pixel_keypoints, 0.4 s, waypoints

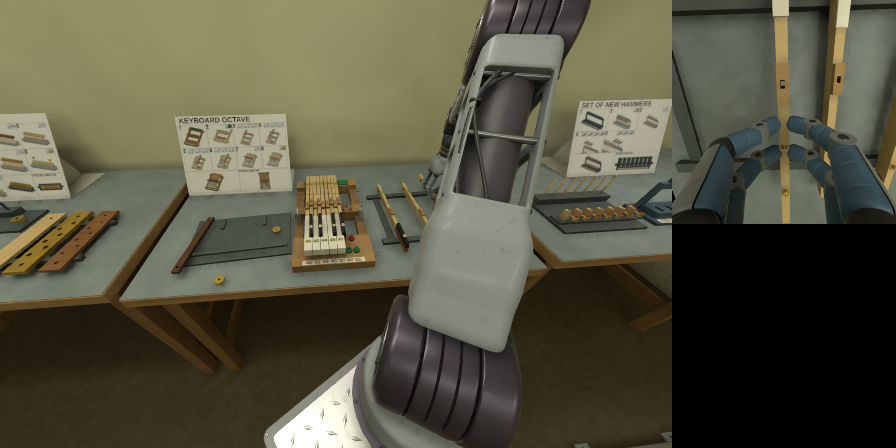R 362 -112 822, 0 74 67, -99 7 -8, 4, tips 18 -10 145, 18 10 145, -18 10 145, -18 -10 145. Base. Head -35 43. Camera 542, 0 -74 -68

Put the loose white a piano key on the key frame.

R565392465561441467557440468t500522487i500467479m500467479r500533479 B500500500
